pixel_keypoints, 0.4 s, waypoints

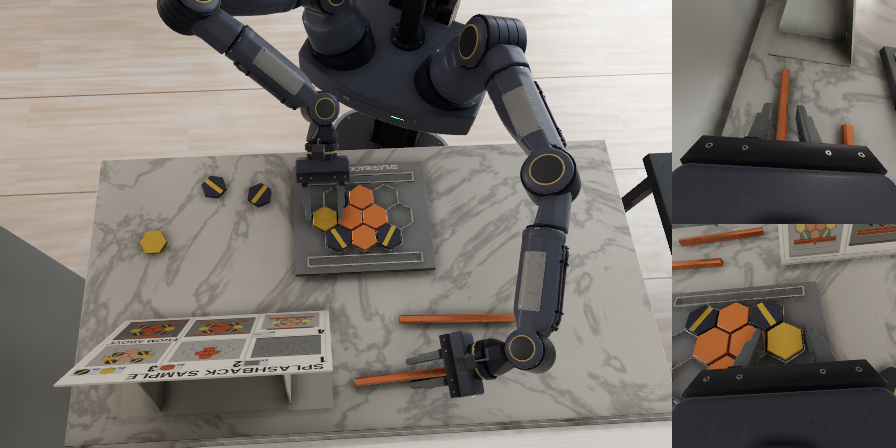R -25 -23 1137, 4 96 26, -100 5 -3, 58. L 152 285 1004, -78 31 53, -12 -92 37, 33. Base. Camera 1091, 1 -37 -93

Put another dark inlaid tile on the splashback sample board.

R471380478494463480453465481 L635704500 B500500500
